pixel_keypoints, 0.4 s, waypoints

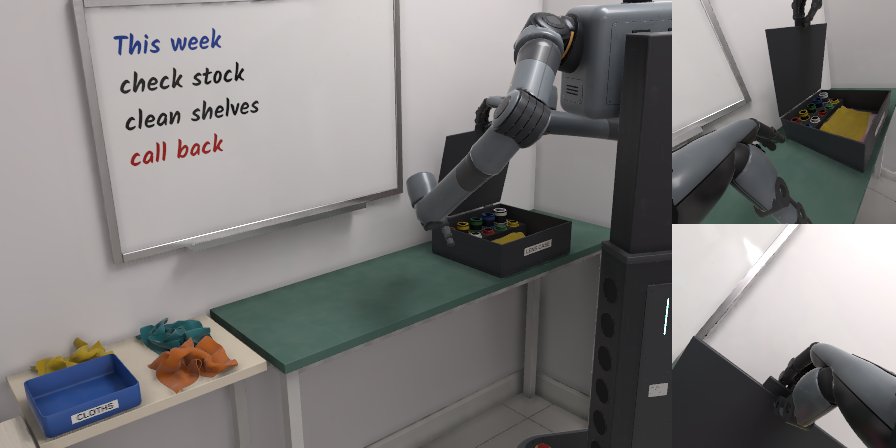R 441 -292 2004, -30 64 71, -50 -74 46, 7, tips 17 37 121, 25 59 123, 6 62 124, -14 67 121. L 286 20 1778, 40 80 45, 13 43 -89, 96, tips 17 13 122, 29 -106 123, 6 -107 125, -18 -107 121. Base. Camera 740, -5 -95 -30

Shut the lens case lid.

R683323475666375476658361479t500492503i501506501m500503501r500498500 L591455500t500501500i500501500m500500500r500500500 B500500500
